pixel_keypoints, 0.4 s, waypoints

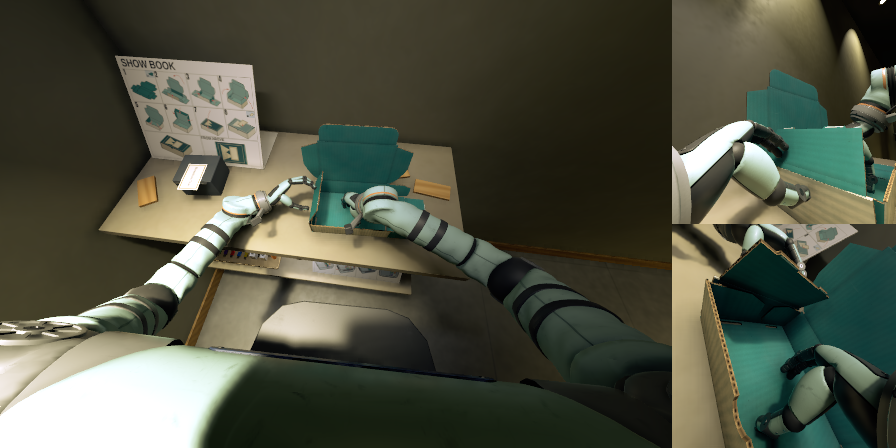R 46 -30 686, 1 47 88, -42 -80 43, 60, tips 12 2 104, 18 75 105, 3 74 104. L -78 -78 654, 90 27 35, -33 94 13, 50, tips 13 -8 104, 18 -71 105, 3 -71 105. Base. Head 6 56. Camera 603, -1 -48 -88

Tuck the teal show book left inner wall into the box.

R516453518519501517509474511t500502500i501500500m500501501 L439426509470475508483439503t500500500i500500500m500500500 B500500500
